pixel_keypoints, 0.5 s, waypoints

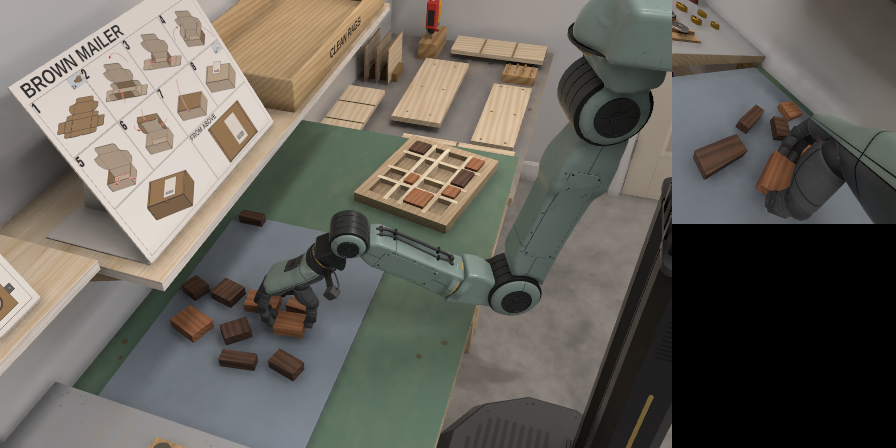R -95 193 1343, 3 77 64, -98 -12 18, 56, tips 19 18 148, 31 93 150, 9 93 150, -14 50 69. Base. Camera 1050, -3 -77 -64

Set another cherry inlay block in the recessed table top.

R461535519478605515451593519t502529495i499486498m500485497r500502499 B500500500
